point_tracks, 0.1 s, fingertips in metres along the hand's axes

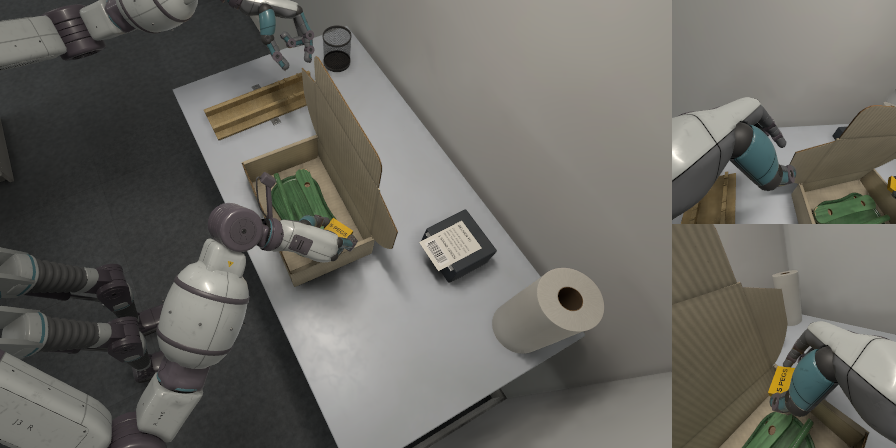R 3 17 932, 38 -15 91, 81 53 -25, 32, tips 22 21 153, 22 93 155, 9 56 79. L -96 -394 992, 30 88 37, -90 39 -19, 21, tips 22 -28 153, 23 -86 155, 8 -54 92. Base. Camera 992, 0 -44 -90
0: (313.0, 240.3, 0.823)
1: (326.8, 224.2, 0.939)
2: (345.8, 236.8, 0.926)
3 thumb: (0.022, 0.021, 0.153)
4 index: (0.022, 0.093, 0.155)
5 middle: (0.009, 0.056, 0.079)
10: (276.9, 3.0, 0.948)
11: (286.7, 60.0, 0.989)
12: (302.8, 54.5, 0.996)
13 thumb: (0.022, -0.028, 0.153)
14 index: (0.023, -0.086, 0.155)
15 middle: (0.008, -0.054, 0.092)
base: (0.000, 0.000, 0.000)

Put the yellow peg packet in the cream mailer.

0: (303.3, 223.3, 0.850)
1: (317.9, 210.6, 0.965)
2: (331.6, 218.2, 0.957)
3 thumb: (0.022, 0.030, 0.152)
4 index: (0.023, 0.083, 0.153)
10: (279.1, 3.0, 0.946)
11: (288.7, 60.2, 0.985)
12: (305.2, 54.6, 0.993)
13 thumb: (0.022, -0.027, 0.153)
14 index: (0.022, -0.088, 0.155)
15 middle: (0.008, -0.055, 0.093)
